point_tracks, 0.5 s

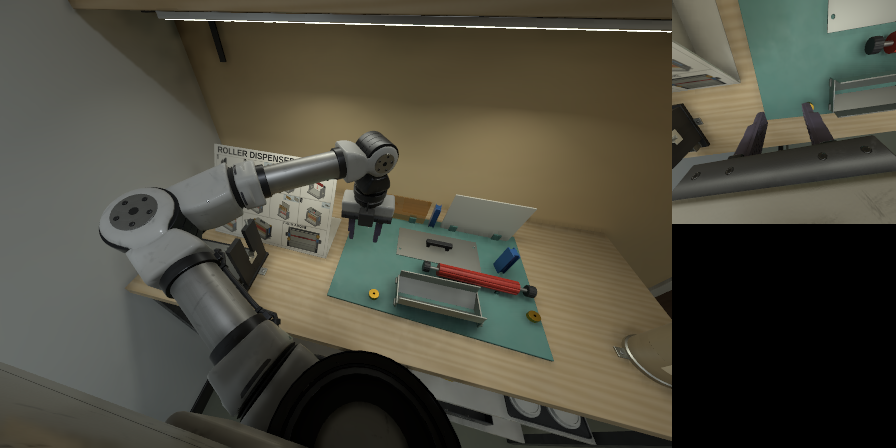R 70 28 569, -1 69 72, 98 14 -13, 50. Base. Head 14 46. Camera 605, 0 -69 -72
0: (368.0, 197.4, 0.483)
1: (349.1, 232.0, 0.574)
2: (376.4, 236.1, 0.565)
base: (0.000, 0.000, 0.000)
head: (0.243, 0.804)

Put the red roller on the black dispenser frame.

0: (420.7, 208.4, 0.488)
1: (396.9, 234.5, 0.594)
2: (419.3, 252.0, 0.554)
